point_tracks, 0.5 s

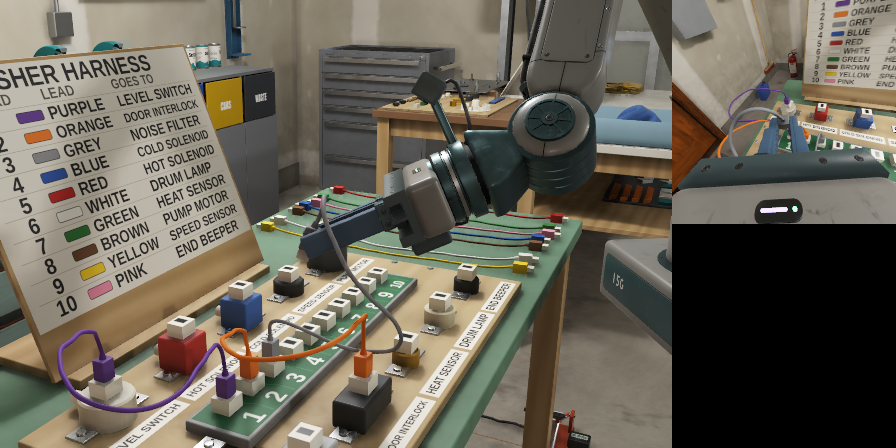R -17 15 655, -91 38 15, 6 -23 97, 15. Base. Camera 417, 0 -95 -30
0: (440.1, 188.7, 0.637)
1: (314.9, 244.1, 0.638)
2: (318.3, 234.4, 0.672)
base: (0.000, 0.000, 0.000)

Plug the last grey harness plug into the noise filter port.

0: (423.1, 237.9, 0.557)
1: (306.2, 315.2, 0.599)
2: (315.0, 306.6, 0.617)
